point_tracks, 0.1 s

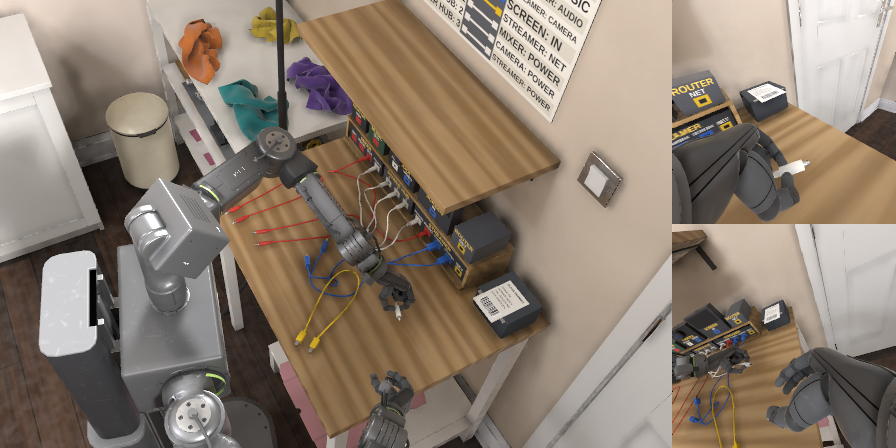R 94 309 1297, -42 -34 84, 87 11 48, 23, tips 12 22 105, 20 57 105, 5 57 106, -8 34 56, -18 33 50. L 147 207 1537, 3 92 38, -97 12 -20, 2, tips 15 -27 90, 16 -47 91, 6 -38 53, -9 -36 47, -18 -35 43. Base. Camera 1395, 4 -62 -78
0: (412.9, 411.7, 1.196)
1: (372.8, 376.8, 1.287)
2: (390.5, 376.7, 1.307)
3: (0.012, 0.022, 0.105)
4: (0.020, 0.057, 0.105)
5: (0.005, 0.057, 0.106)
6: (-0.008, 0.034, 0.056)
7: (-0.018, 0.033, 0.050)
10: (397.0, 264.8, 1.491)
11: (392.2, 310.7, 1.535)
12: (401.1, 309.4, 1.539)
13: (0.015, -0.027, 0.090)
14: (0.016, -0.047, 0.091)
15: (0.006, -0.038, 0.053)
16: (-0.009, -0.036, 0.047)
17: (-0.018, -0.035, 0.043)
base: (0.000, 0.000, 0.000)

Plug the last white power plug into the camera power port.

0: (412.9, 411.6, 1.196)
1: (372.8, 376.7, 1.287)
2: (390.5, 376.6, 1.307)
4: (0.020, 0.056, 0.105)
6: (-0.008, 0.034, 0.055)
10: (391.2, 248.0, 1.511)
11: (389.5, 294.0, 1.554)
12: (396.7, 291.8, 1.561)
13: (0.017, -0.036, 0.086)
14: (0.018, -0.039, 0.086)
